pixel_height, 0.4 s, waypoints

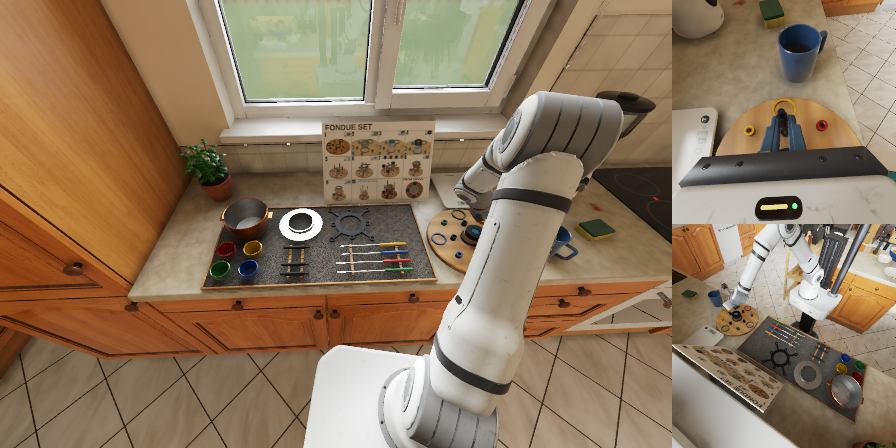R 527 592 524, 70 71 3, 5 0 -100, 11. Base. Camera 687, 0 75 66, 100 0 0

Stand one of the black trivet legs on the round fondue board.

R495225083500500500490 B500500500
